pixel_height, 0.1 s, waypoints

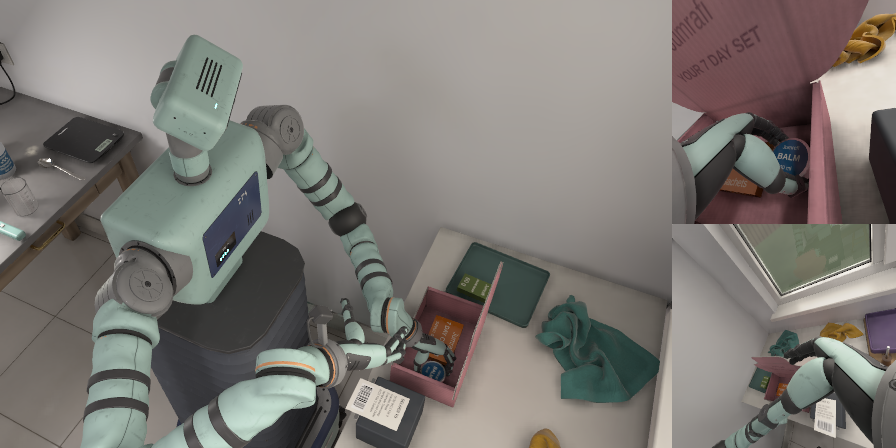R 36 765 484, 16 31 94, 86 42 -29, 81, tips 13 -10 103, 18 89 104, 3 90 105. L 186 1231 635, 5 95 -31, -99 0 -16, 52, tips 12 -6 105, 18 -70 105, 3 -71 105. Base. Camera 1251, -2 75 66, 100 3 0

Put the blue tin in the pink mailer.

R373317486500500499500 L433369030501500501506t500503500i500496500m500497500
